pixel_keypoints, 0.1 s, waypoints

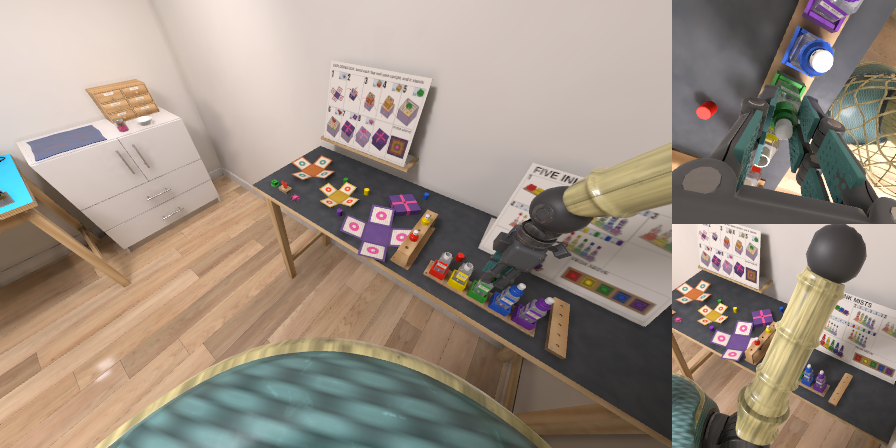R 411 132 580, 0 68 73, -49 64 -59, 23. Camera 623, 0 -69 -73

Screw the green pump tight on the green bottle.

R684534505658573489654578520
